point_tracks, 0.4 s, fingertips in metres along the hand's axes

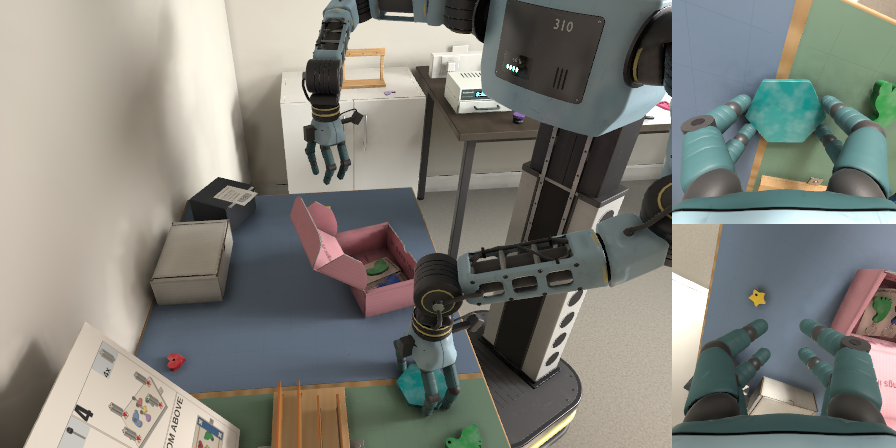R -18 -121 1083, 2 81 59, 53 49 -69, 32, tips 19 -24 131, 19 24 131, -19 24 131, -19 -24 131. L 145 262 783, 2 81 59, 35 55 -76, 71, tips 18 46 131, 19 -42 131, -19 -41 131, -19 45 131. Base. Camera 690, -2 -81 -59
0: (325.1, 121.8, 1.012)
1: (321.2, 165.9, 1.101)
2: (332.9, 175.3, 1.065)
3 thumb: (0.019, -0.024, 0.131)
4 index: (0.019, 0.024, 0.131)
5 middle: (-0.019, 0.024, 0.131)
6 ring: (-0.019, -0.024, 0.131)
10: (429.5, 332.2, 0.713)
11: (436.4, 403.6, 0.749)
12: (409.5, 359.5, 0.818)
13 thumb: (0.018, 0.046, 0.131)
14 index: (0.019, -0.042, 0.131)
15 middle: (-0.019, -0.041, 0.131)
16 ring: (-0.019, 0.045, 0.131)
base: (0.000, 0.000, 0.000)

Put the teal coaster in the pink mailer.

0: (325.1, 121.8, 1.012)
1: (321.1, 166.0, 1.101)
2: (332.8, 175.3, 1.065)
4 index: (0.019, 0.023, 0.131)
10: (429.9, 328.5, 0.707)
11: (433.9, 395.8, 0.750)
12: (412.1, 360.3, 0.806)
13 thumb: (0.018, 0.037, 0.131)
14 index: (0.019, -0.026, 0.130)
15 middle: (-0.019, -0.026, 0.130)
16 ring: (-0.019, 0.030, 0.131)
